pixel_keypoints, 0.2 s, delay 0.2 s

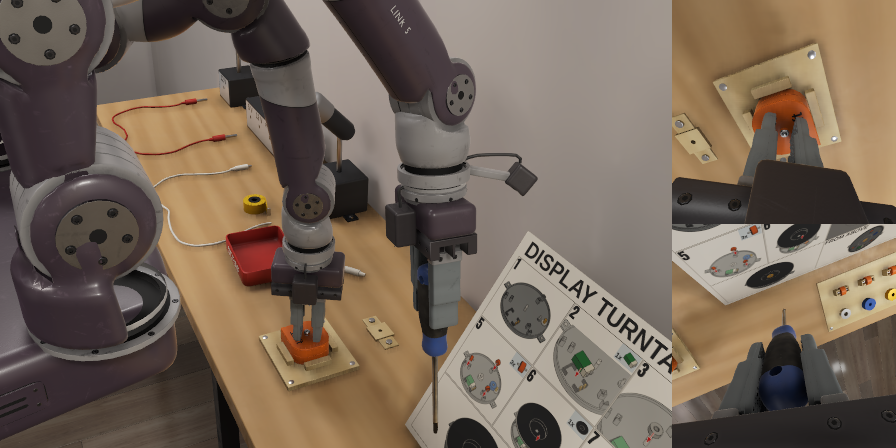R 103 85 766, 6 94 35, 27 32 -91, 33. L -40 150 1056, -3 85 52, -100 -7 7, 17. Base. Camera 1589, 1 -85 -52

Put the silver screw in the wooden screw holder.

R596457500594614482602627519 L471551500463653500480655501 B500500500
